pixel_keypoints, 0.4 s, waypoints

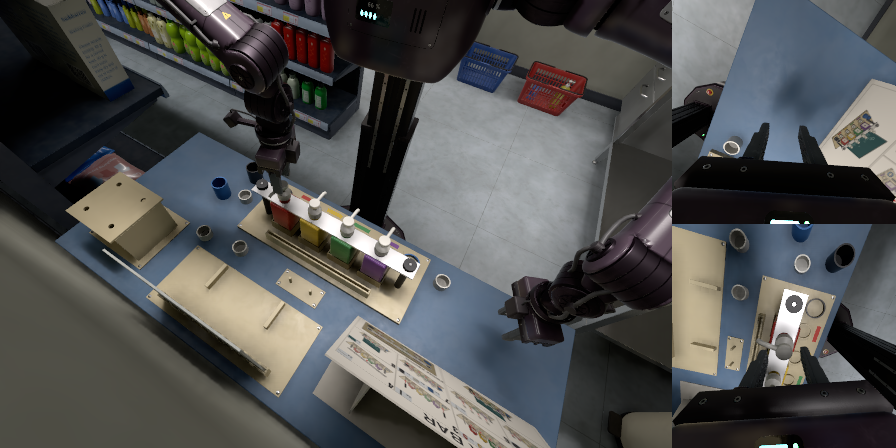R -125 -102 692, -5 54 84, 21 -82 54, 46. L 356 207 624, -5 53 84, -14 83 -53, 41. Base. Camera 719, 4 -54 -84

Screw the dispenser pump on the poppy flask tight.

R441390543453460542440431532 L705621501 B500500500
